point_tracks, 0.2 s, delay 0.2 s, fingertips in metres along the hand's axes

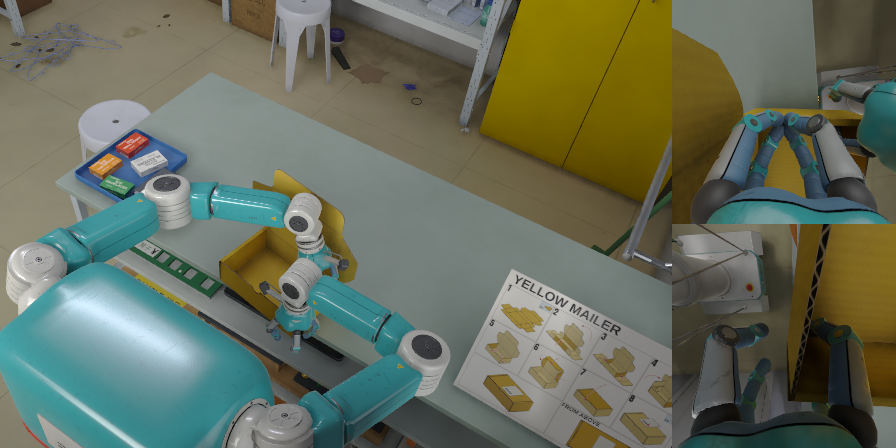R -100 252 1463, -13 65 75, 98 -4 21, 49, tips 0 -31 123, 33 0 123, 0 31 123, -31 0 123. L -31 148 1480, 18 79 58, 9 57 -81, 2, tips 0 9 124, 9 0 124, 0 -7 122, -6 0 122. Base. Camera 2072, 9 -67 -73
0: (295.7, 304.8, 1.373)
1: (275.9, 335.5, 1.456)
2: (306.1, 333.1, 1.470)
3 thumb: (0.000, -0.031, 0.123)
4 index: (0.033, 0.000, 0.123)
5 middle: (0.000, 0.031, 0.123)
6 ring: (-0.031, 0.000, 0.123)
10: (311.0, 247.2, 1.410)
11: (321.8, 290.7, 1.471)
12: (321.1, 284.5, 1.488)
13 thumb: (0.000, 0.009, 0.124)
14 index: (0.009, 0.000, 0.124)
15 middle: (0.000, -0.007, 0.122)
16 ring: (-0.006, 0.000, 0.122)
base: (0.000, 0.000, 0.000)

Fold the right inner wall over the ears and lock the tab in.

0: (296.9, 304.2, 1.376)
1: (276.9, 334.9, 1.458)
2: (307.2, 332.5, 1.473)
4 index: (0.032, 0.000, 0.123)
5 middle: (0.000, 0.032, 0.123)
10: (311.2, 252.6, 1.424)
11: (321.1, 297.9, 1.479)
12: (319.8, 287.3, 1.509)
13 thumb: (0.000, 0.008, 0.123)
14 index: (0.003, 0.000, 0.122)
15 middle: (0.000, -0.022, 0.129)
16 ring: (-0.023, 0.000, 0.130)
